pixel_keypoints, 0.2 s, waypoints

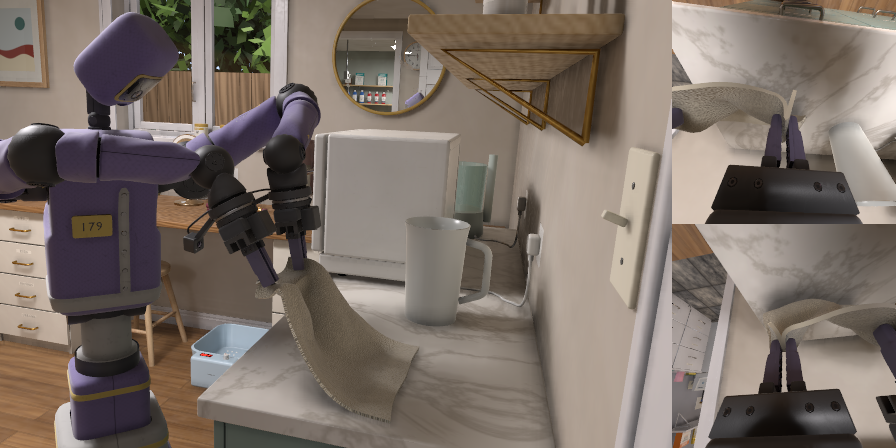R -99 77 797, 45 89 3, 30 -18 94, 5. L -59 62 907, 13 98 15, 30 -18 94, 5. Camera 1280, 4 -98 -21

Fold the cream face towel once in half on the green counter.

R383421498418533495426527501 L445406499458511503452516497
